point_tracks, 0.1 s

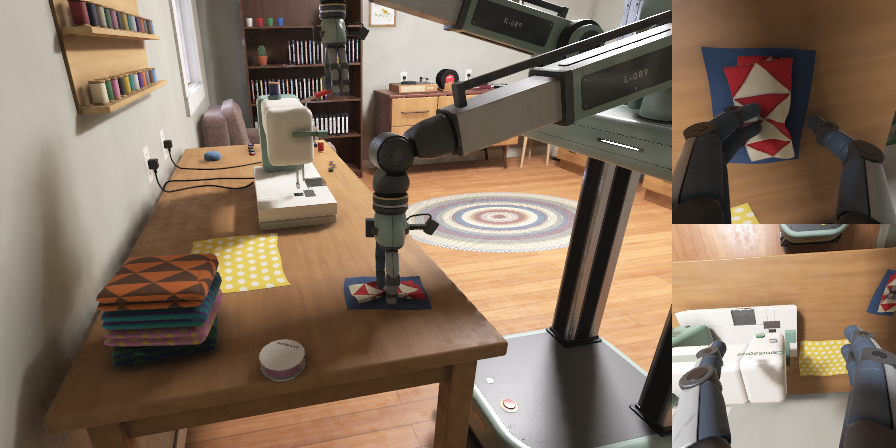R -4 -328 1015, 2 92 39, 21 38 -90, 126, tips 0 -75 146, 12 74 147, -12 74 147. L 96 117 763, 2 95 31, -1 31 -95, 51, tips 0 35 146, 12 -34 147, -12 -33 147. Camera 432, -2 -92 -39
0: (332.0, 31.1, 0.968)
1: (327.5, 83.6, 1.081)
2: (339.8, 88.9, 0.949)
3: (0.000, -0.075, 0.146)
4: (0.012, 0.074, 0.147)
5: (-0.012, 0.074, 0.147)
10: (389.0, 224.5, 0.726)
11: (390.3, 297.1, 0.729)
12: (386.0, 279.1, 0.797)
13: (0.000, 0.035, 0.146)
14: (0.012, -0.034, 0.147)
15: (-0.012, -0.033, 0.147)

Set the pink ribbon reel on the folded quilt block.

10: (389.6, 215.4, 0.713)
11: (391.6, 292.5, 0.709)
12: (385.7, 267.4, 0.798)
13: (0.000, 0.047, 0.146)
14: (0.012, -0.046, 0.147)
15: (-0.012, -0.045, 0.147)
